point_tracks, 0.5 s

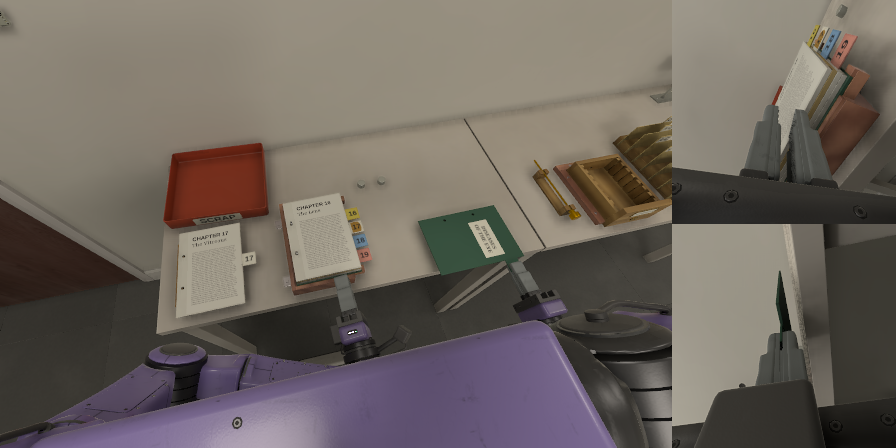R 428 104 703, -22 -85 49, 0 50 87, 1. L 14 125 626, -24 -84 48, 21 44 87, 13. Base. Head -12 60. Camera 684, 0 -50 -87
0: (543.5, 317.4, 0.645)
1: (517.3, 265.3, 0.694)
2: (512.7, 268.5, 0.712)
10: (357.2, 340.9, 0.568)
11: (343.2, 284.2, 0.640)
12: (340.3, 280.1, 0.612)
base: (0.000, 0.000, 0.000)
head: (-0.213, 1.052)

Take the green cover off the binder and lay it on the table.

0: (538.0, 319.3, 0.662)
1: (513.0, 268.3, 0.711)
2: (508.8, 271.3, 0.729)
10: (357.2, 340.9, 0.568)
11: (343.1, 284.2, 0.640)
12: (340.2, 280.1, 0.612)
